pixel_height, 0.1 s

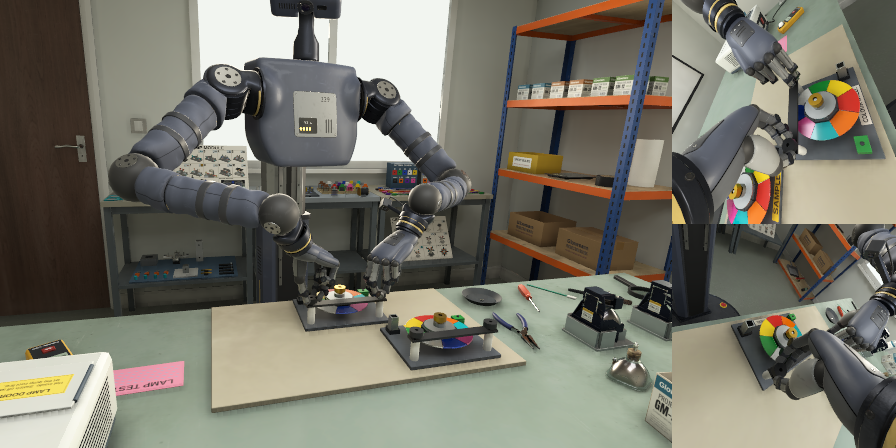R -39 363 819, 0 100 0, 65 0 76, 16, tips 13 31 124, 24 63 124, 6 62 125, -10 43 56, -22 42 51. L 114 363 862, 0 100 0, 77 0 64, 16, tips 16 -32 124, 24 -64 126, 5 -61 124, -10 -43 56, -22 -42 51. Base. Camera 444, 1 24 97, 100 -3 0

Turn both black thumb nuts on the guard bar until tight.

R310295081500501500485t513523492i499492498m500490496r500499500l501499501 L380289081500513500485t495480492i498512496m501505498r500500500l501501501 B500500500
